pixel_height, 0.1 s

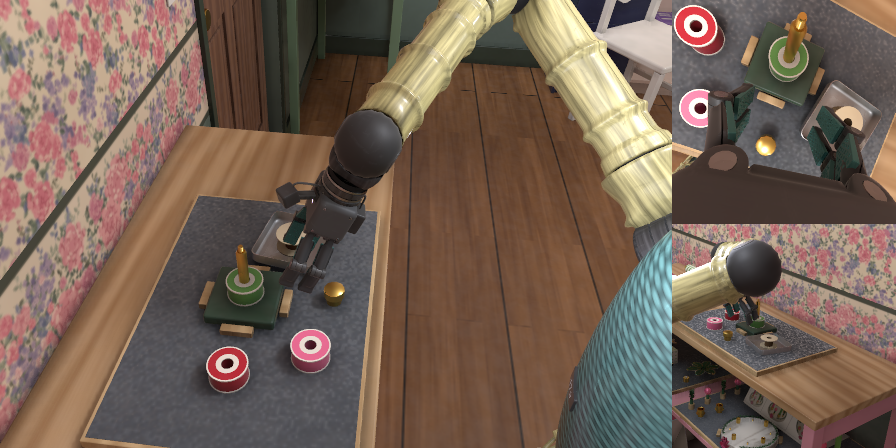R -42 629 636, -40 92 0, 0 0 100, 80. Camera 730, 2 66 75, 100 -2 0

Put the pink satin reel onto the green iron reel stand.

R302284097499490499500
